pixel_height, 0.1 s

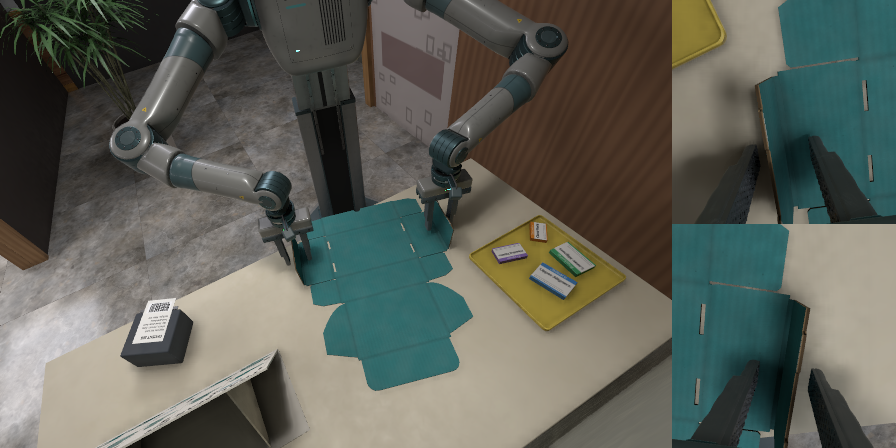R -212 756 563, 0 100 1, -98 0 -20, 50. L 192 757 645, 0 100 0, -98 0 -20, 50. Base. Camera 790, -10 74 66, 99 14 0

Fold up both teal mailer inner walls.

R298258028500500500500 L438223028500500500500
